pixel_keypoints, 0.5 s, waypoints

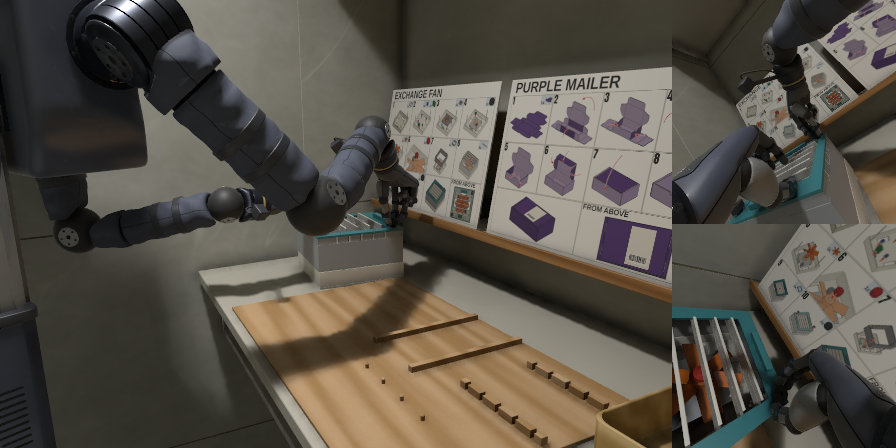R 128 -13 1178, 3 98 21, 58 -19 79, 25, tips 15 27 124, 24 67 125, 6 68 125, -9 40 62, -21 39 56. L -29 -8 1158, 65 57 50, -57 80 -18, 11, tips 15 -29 124, 15 -66 125, 6 -44 74, -10 -40 66, -21 -40 59. Base. Camera 1189, -3 -98 -22

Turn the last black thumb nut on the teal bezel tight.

R556411500560493501552489500t500504500i500497500m500495500r499500503l500500503 L450449503479512501493486504t498520502i500500500m500500500r500500500l500500500 B500500500
